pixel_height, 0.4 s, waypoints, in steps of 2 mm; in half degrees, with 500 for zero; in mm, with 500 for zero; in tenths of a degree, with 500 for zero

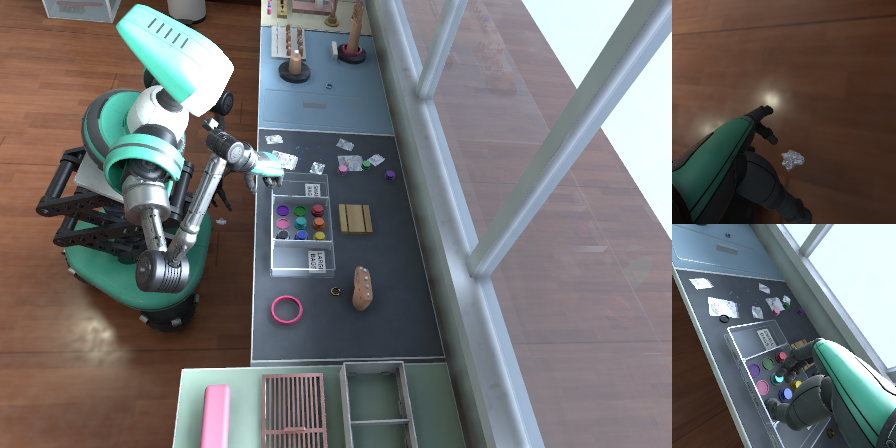R -59 896 813, 0 100 0, 79 0 61, 30, tips 16 24 124, 23 69 125, 6 70 125, -10 40 66, -21 39 60. L -274 1708 1402, 40 88 -27, 62 -47 -62, 96, tips 15 12 123, 26 -139 102, 4 -98 126, -17 -145 98, -31 -95 107. Base. Camera 1827, 11 78 62, 99 -14 0

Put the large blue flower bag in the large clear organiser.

R261185466500500500501t500499500i500501500m500500500r500500500l501500500 L226211052500499497500t500500500i500496496m500500500r500500500l500500500 B500500500
